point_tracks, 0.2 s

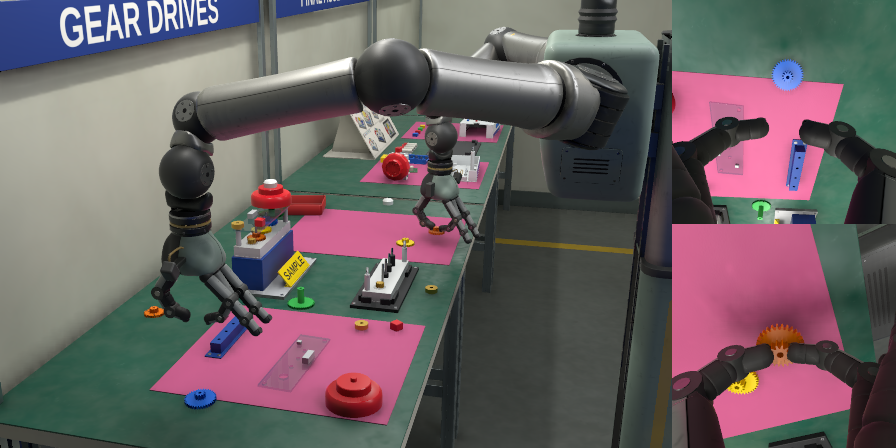R 248 17 1876, 1 95 32, 83 17 -54, 9, tips 0 -17 129, 23 91 138, 0 10 130, -23 90 139. L -208 147 1158, 1 95 32, -96 -8 26, 23, tips 0 21 129, 23 -103 129, 0 -19 130, -23 -101 131. Base. Camera 642, -1 -95 -32
0: (438.5, 182.3, 1.838)
1: (431.5, 228.7, 1.884)
2: (442.3, 230.8, 1.868)
3: (0.000, -0.017, 0.129)
4: (0.023, 0.091, 0.138)
5: (0.000, 0.010, 0.130)
6: (-0.023, 0.090, 0.139)
10: (191.2, 246.1, 1.120)
11: (183.6, 319.3, 1.164)
12: (209.7, 322.4, 1.153)
13: (0.000, 0.021, 0.129)
14: (0.023, -0.103, 0.129)
15: (0.000, -0.019, 0.130)
16: (-0.023, -0.101, 0.131)
base: (0.000, 0.000, 0.000)

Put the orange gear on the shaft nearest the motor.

0: (433.2, 179.4, 1.797)
1: (428.0, 227.3, 1.840)
2: (435.5, 228.8, 1.829)
3: (0.000, -0.012, 0.127)
4: (0.023, 0.088, 0.141)
5: (0.000, 0.003, 0.126)
6: (-0.023, 0.087, 0.141)
10: (190.9, 246.4, 1.119)
11: (183.2, 319.6, 1.163)
12: (209.6, 322.8, 1.152)
13: (0.000, 0.022, 0.129)
16: (-0.023, -0.103, 0.128)
